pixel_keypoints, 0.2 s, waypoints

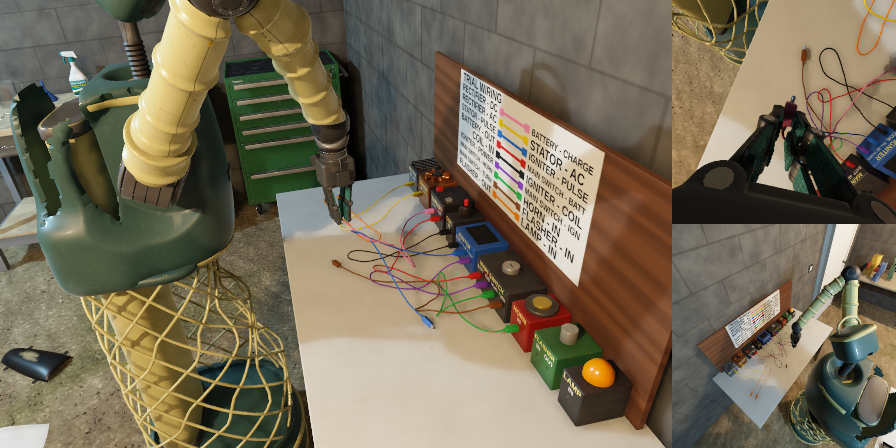R 10 -27 1229, 10 86 51, 91 -28 30, 13. Base. Camera 850, -9 -86 -51

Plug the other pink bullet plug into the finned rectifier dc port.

R489390530490456532498454527 B500500500
